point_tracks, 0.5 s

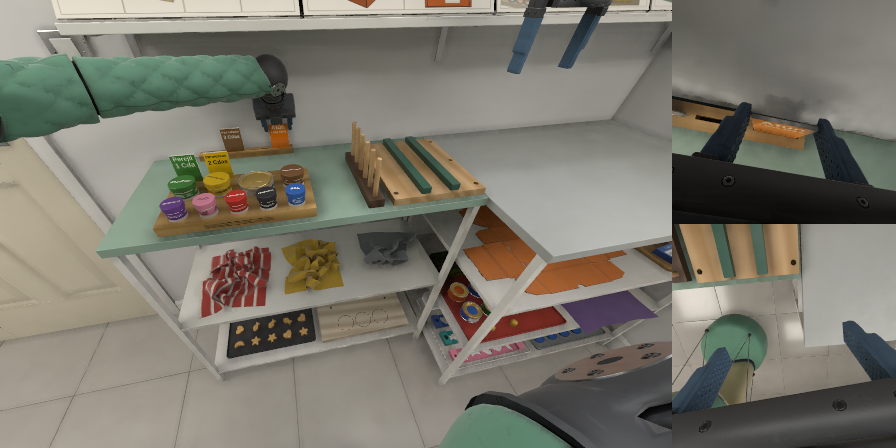R 356 -278 443, 0 75 67, 94 -22 25, 110. L -183 -307 810, -12 20 97, 98 -14 15, 63. Base. Camera 398, 0 -74 -67
0: (587.8, -37.7, 0.363)
1: (513.2, 64.0, 0.427)
2: (569.2, 58.9, 0.459)
10: (272.5, 100.1, 0.693)
11: (290.1, 124.3, 0.816)
12: (263.4, 126.4, 0.803)
base: (0.000, 0.000, 0.000)

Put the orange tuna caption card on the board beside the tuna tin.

0: (587.8, -37.8, 0.363)
1: (513.1, 63.9, 0.427)
2: (569.1, 58.9, 0.459)
10: (272.7, 100.3, 0.693)
11: (287.9, 124.4, 0.815)
12: (266.1, 126.1, 0.805)
